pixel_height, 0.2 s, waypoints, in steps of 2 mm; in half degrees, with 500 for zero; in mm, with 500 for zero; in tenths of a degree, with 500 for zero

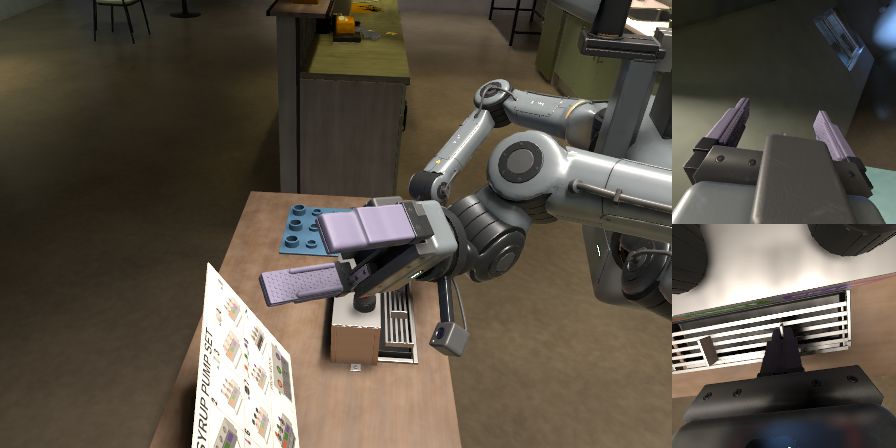R 189 904 1157, -26 97 0, 6 2 100, 3. L -17 258 355, -81 -22 -54, -47 80 38, 94. Base. Camera 1748, 2 53 85, 100 -3 0

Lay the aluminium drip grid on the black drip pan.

R394284422500500500497 L303262745 B500500500
